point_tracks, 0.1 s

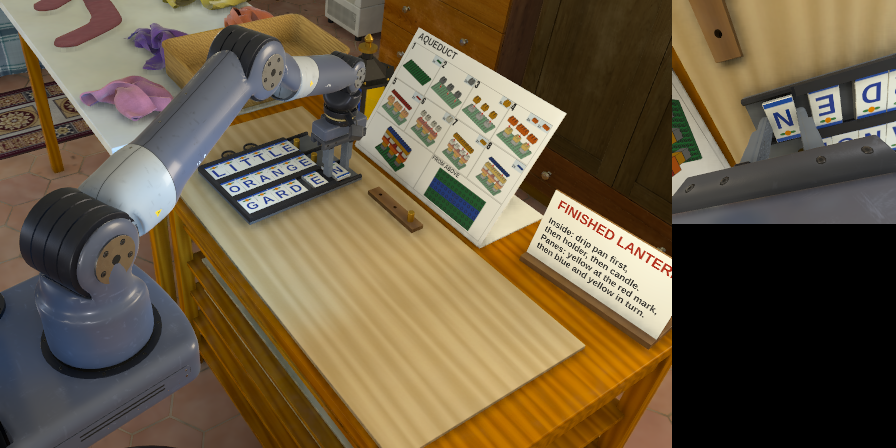R 1 -122 1467, -6 77 63, -79 35 -51, 34. Base. Camera 878, 6 -77 -64
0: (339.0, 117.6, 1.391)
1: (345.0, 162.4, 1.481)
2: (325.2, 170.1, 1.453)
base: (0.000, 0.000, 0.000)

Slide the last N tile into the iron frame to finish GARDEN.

0: (338.9, 119.8, 1.394)
1: (338.8, 166.7, 1.475)
2: (331.5, 169.6, 1.465)
